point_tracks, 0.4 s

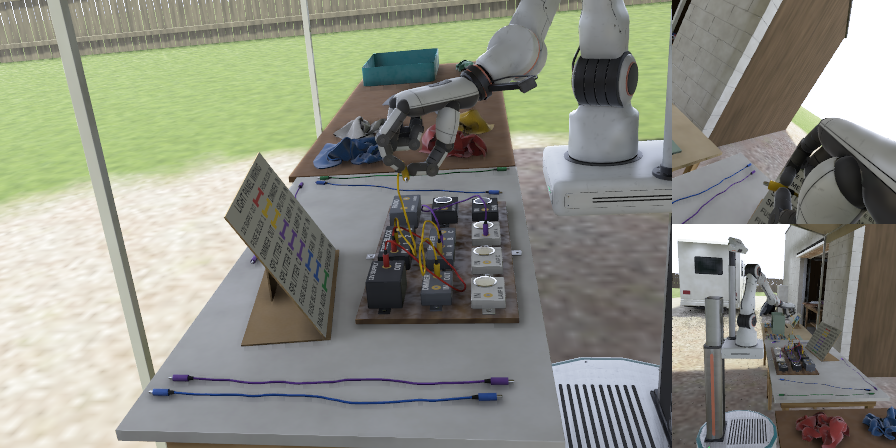R 114 -85 1227, -31 94 17, -93 -26 -26, 0, tips 25 53 155, 26 79 157, 9 64 89, -15 61 79, -31 60 72. Base. Camera 687, -11 -93 -36
0: (424.7, 106.2, 1.207)
1: (406.8, 175.0, 1.230)
2: (396.3, 171.8, 1.224)
3: (0.025, 0.053, 0.155)
4: (0.026, 0.079, 0.157)
5: (0.009, 0.064, 0.089)
6: (-0.015, 0.061, 0.079)
7: (-0.031, 0.060, 0.072)
base: (0.000, 0.000, 0.000)

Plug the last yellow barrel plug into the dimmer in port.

0: (447.8, 107.8, 1.246)
1: (426.7, 170.9, 1.292)
2: (417.4, 168.6, 1.284)
3: (0.027, 0.064, 0.149)
4: (0.028, 0.069, 0.152)
5: (0.009, 0.063, 0.089)
